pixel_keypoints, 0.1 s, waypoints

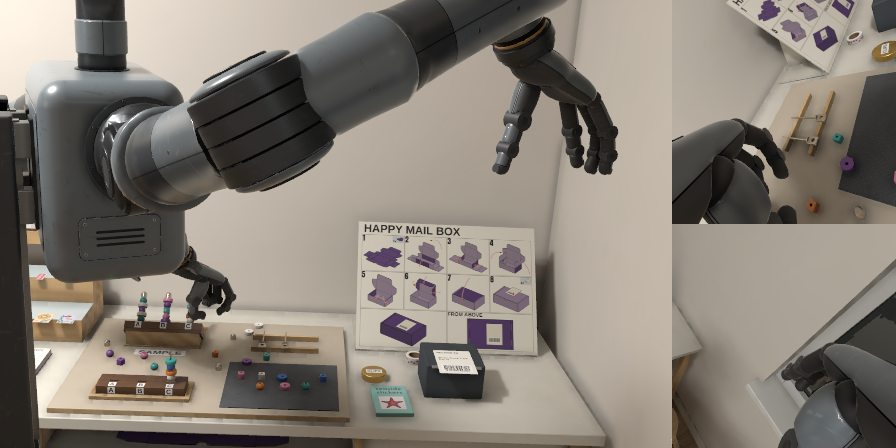R 243 -73 910, -5 96 28, 91 -7 40, 96, tips 17 -13 122, 29 106 123, 6 107 125, -18 107 121. L -266 194 1649, -4 96 28, -63 19 -75, 14, tips 17 -25 108, 26 -68 109, 6 -44 75, -13 -40 66. Base. Camera 782, 5 -96 -28

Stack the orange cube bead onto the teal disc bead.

R719249501t500500500 L376563510369645510385639510t500501500i500499500m500500500r500500500 B500500500
